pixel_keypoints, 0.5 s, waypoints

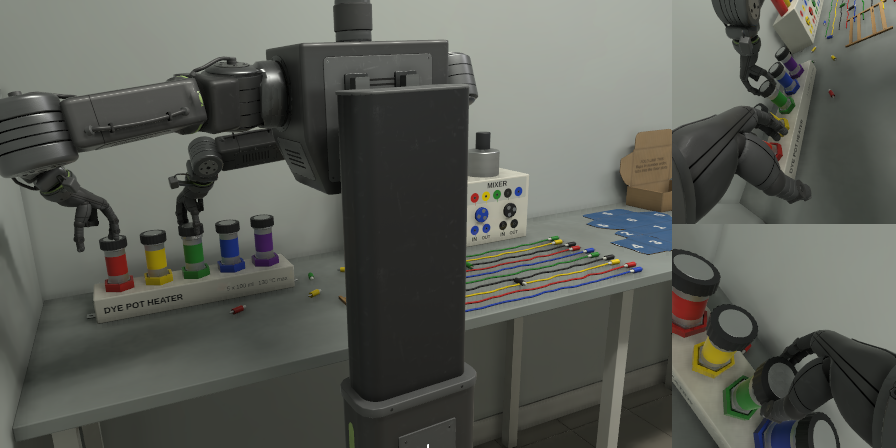R -350 7 1333, 4 96 26, -63 -18 76, 53, tips 12 6 105, 20 72 105, 5 72 105, -9 35 47, -18 35 43. L -463 31 1078, 4 96 26, -42 26 -87, 66, tips 13 0 105, 20 -78 105, 6 -79 105, -8 -34 55, -18 -33 50. Base. Camera 528, -4 -96 -27

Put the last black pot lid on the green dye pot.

R349428501371502516339503486t499495500i500505500m500503500r500500500l500500500 L253432500243533498280513502t500500500i500500500m500500500r500500500l500500500 B500500500
